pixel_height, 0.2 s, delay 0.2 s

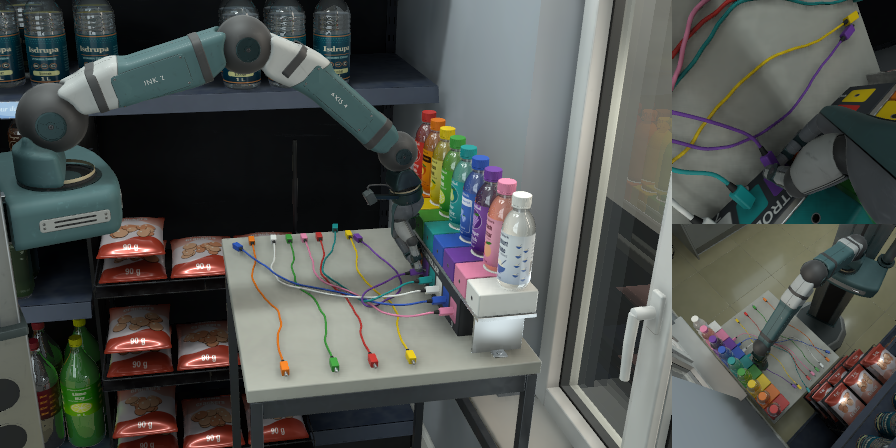R 175 709 1463, 39 76 -52, -13 60 79, 0, tips 22 39 123, 16 60 126, 7 45 63. Base. Camera 752, 1 39 92, 100 -1 0

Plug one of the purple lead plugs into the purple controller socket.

R417265044500500500500t499523489i505473487m500500500 B500500500
